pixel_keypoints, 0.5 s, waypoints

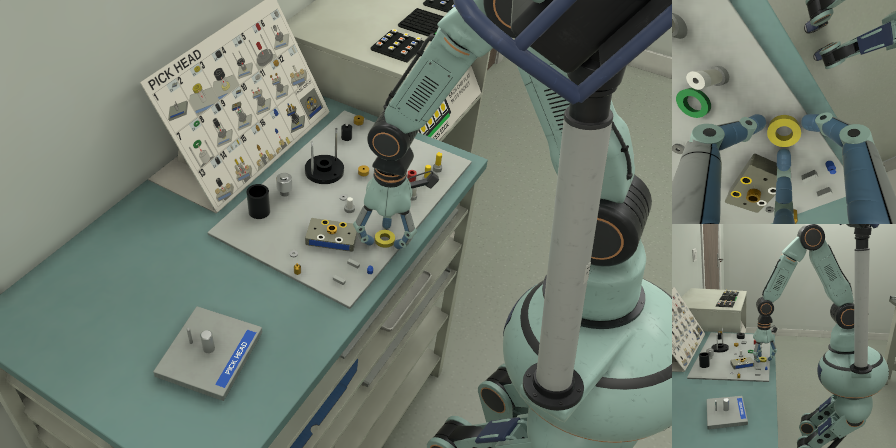R 96 21 1426, -1 71 71, -16 70 -70, 47, tips 0 -32 146, 27 16 146, -27 16 146. Base. Camera 1041, 1 -71 -70

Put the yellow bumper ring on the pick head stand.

R551446501549500498546529502t500504500i496498500m504498500 B500500500
